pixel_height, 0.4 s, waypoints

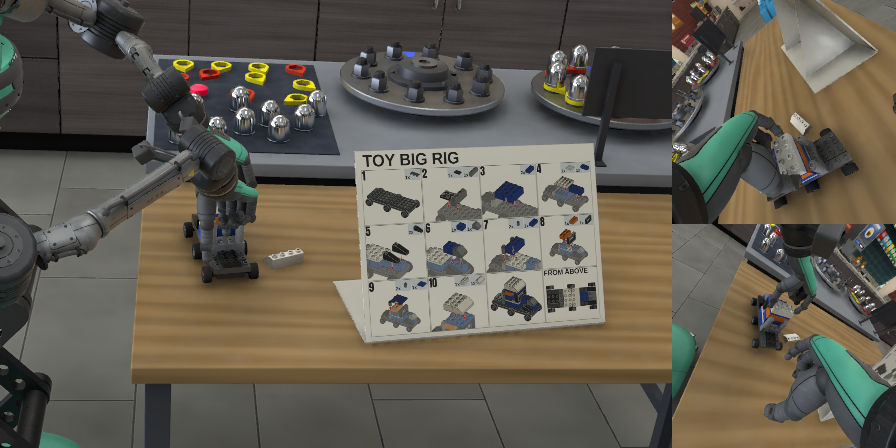R -113 825 1515, 1 100 0, 23 0 97, 51, tips 15 2 124, 15 92 125, 6 44 74, -10 40 66, -22 39 60. L -117 851 1708, -1 100 -3, -95 -2 -31, 39, tips 16 -10 124, 17 -81 125, 6 -45 63, -10 -43 56, -22 -42 51. Base. Camera 969, 4 46 89, 100 -8 0

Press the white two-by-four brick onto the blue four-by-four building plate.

R217240143500499501501t500500500i500500500m500500500l500500500 L223205107501501501485t502458489i502537490m500500500r500500500l501500500 B500500500
